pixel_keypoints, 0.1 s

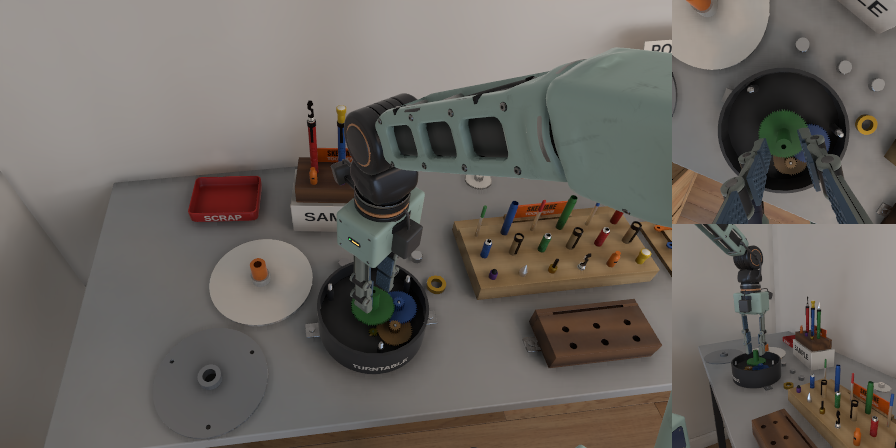R 55 92 698, 2 65 76, 67 -57 48, 36. Base. Camera 695, -2 -65 -76

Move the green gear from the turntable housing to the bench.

R542520507525616506549579506
